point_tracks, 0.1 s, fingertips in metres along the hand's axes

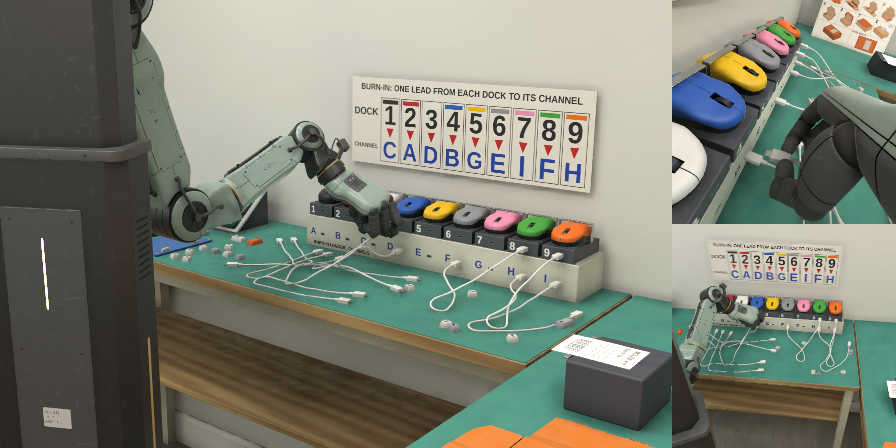R 97 29 1868, 26 85 46, 75 12 -65, 0, tips 22 43 127, 24 69 130, 8 53 77, -14 50 69. Base. Camera 552, 0 -97 -24
0: (367.0, 187.7, 1.812)
1: (377.0, 235.8, 1.874)
2: (384.4, 237.0, 1.862)
3 thumb: (0.022, 0.043, 0.127)
4 index: (0.024, 0.069, 0.130)
5 middle: (0.008, 0.053, 0.077)
6 ring: (-0.014, 0.050, 0.069)
base: (0.000, 0.000, 0.000)

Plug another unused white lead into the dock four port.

0: (372.0, 183.1, 1.809)
1: (383.3, 231.8, 1.868)
2: (390.3, 233.1, 1.854)
3 thumb: (0.025, 0.062, 0.117)
4 index: (0.028, 0.051, 0.119)
5 middle: (0.008, 0.055, 0.075)
6 ring: (-0.014, 0.052, 0.067)
